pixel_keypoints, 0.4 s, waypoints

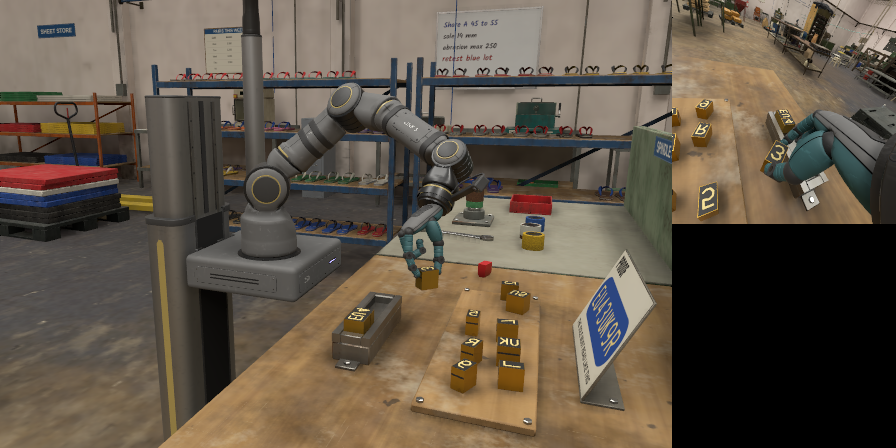R 150 76 890, 17 97 -16, -92 9 -38, 16, tips 13 19 104, 12 57 105, 6 38 52. Base. Camera 385, 0 -97 -22

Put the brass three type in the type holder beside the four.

R543470469541578456528577479t502521494i504479493m500500500 B500500500
